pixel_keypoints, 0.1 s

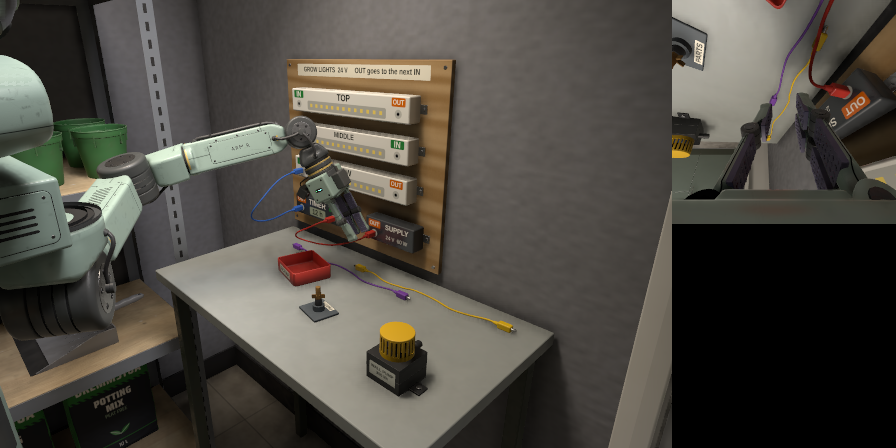R 40 13 1049, 48 85 20, 44 -43 79, 28. Base. Camera 1323, -2 -94 -35

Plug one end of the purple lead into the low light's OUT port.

R510457486528536481540522477 B500500500
